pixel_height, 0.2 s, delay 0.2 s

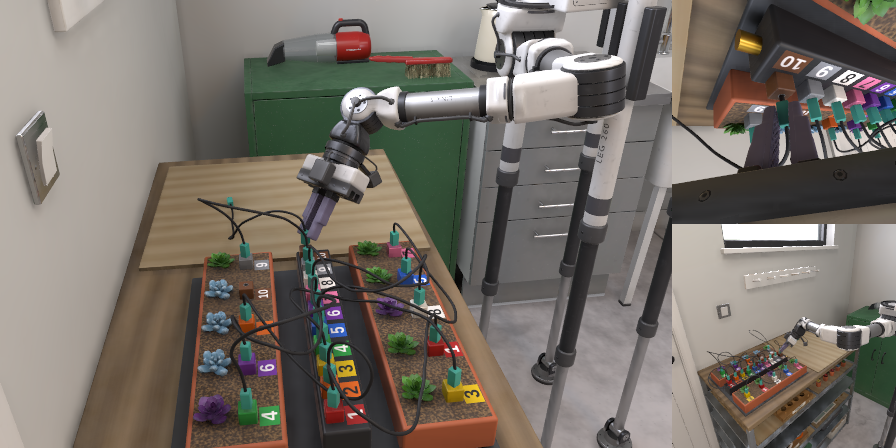R -50 506 892, -42 75 -50, 76 -1 -65, 11. Base. Camera 609, -1 48 87, 100 1 0

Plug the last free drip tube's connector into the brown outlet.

R309246072503500497489 B500500500
